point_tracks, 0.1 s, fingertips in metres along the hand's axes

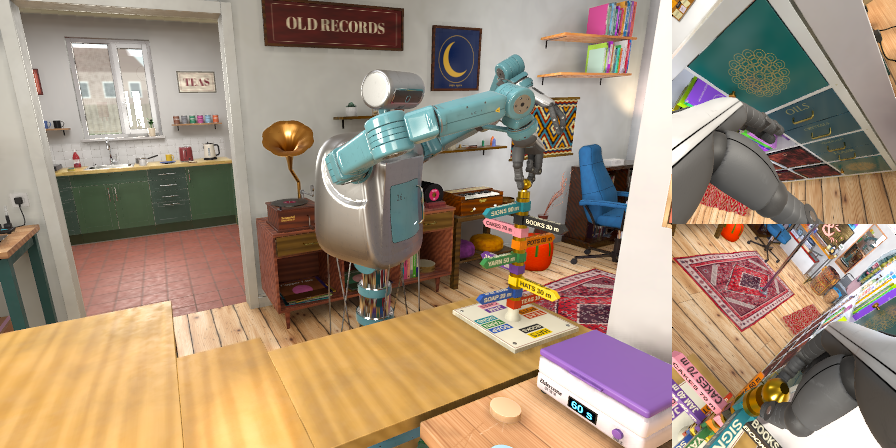R 470 -101 979, 3 97 26, 83 -17 53, 11, tips 16 28 124, 16 65 125, 7 44 66. L 639 -294 1247, 3 96 26, -80 -13 58, 96, tips 15 12 123, 21 -106 124, 4 -106 125. Base. Camera 559, -3 -96 -26
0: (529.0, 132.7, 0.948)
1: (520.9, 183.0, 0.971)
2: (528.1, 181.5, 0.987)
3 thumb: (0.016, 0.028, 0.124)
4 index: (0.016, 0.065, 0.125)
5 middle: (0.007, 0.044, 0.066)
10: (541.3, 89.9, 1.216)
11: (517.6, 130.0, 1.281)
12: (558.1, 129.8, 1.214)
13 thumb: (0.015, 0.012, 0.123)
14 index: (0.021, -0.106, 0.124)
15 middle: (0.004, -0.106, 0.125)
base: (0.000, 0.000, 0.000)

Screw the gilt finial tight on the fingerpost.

0: (529.1, 132.2, 0.948)
1: (521.1, 182.1, 0.977)
2: (528.0, 181.5, 0.982)
3 thumb: (0.020, 0.060, 0.111)
4 index: (0.021, 0.035, 0.111)
5 middle: (0.007, 0.044, 0.065)
10: (541.2, 89.9, 1.216)
11: (517.6, 130.0, 1.281)
12: (558.0, 129.8, 1.214)
